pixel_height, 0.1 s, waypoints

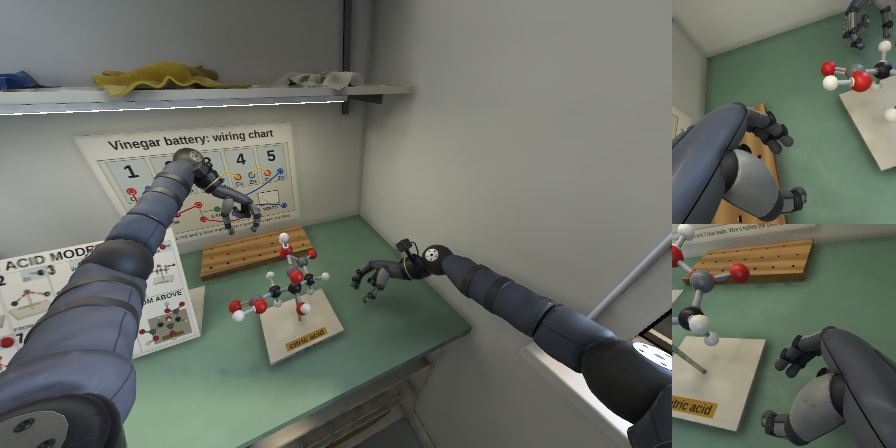R 72 503 424, -64 68 -36, -37 15 92, 45, tips 15 17 124, 24 77 125, 7 77 125, -10 41 66, -22 39 60. L -280 379 555, 5 93 -36, -85 -15 -50, 45, tips 14 -17 124, 24 -76 126, 6 -77 125, -10 -40 66, -21 -39 59. Base. Head 22 33. Camera 590, 0 55 84, 100 0 0

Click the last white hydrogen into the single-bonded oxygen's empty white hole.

R363290088500500500500t500500500i500500500m500501500r500500500l500500500 L238227213498500500500t500500500i500500500m500500500r500500500l500499499 B500500500 E499500
